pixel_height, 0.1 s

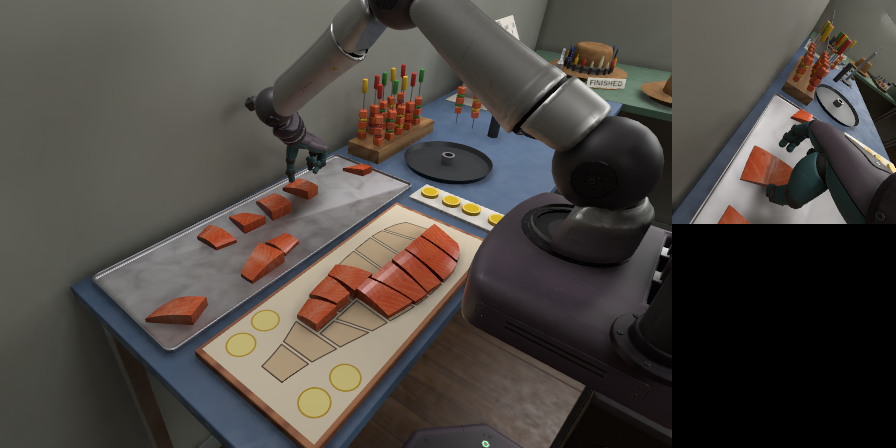R -70 510 947, -9 99 7, 66 1 75, 57, tips 15 11 124, 24 83 126, 6 83 126, -10 40 66, -22 39 60. Base. Camera 571, 1 57 82, 100 -2 0

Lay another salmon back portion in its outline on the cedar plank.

R301172058501500500501t500500501i500500500m500500500l500500500 B500500500
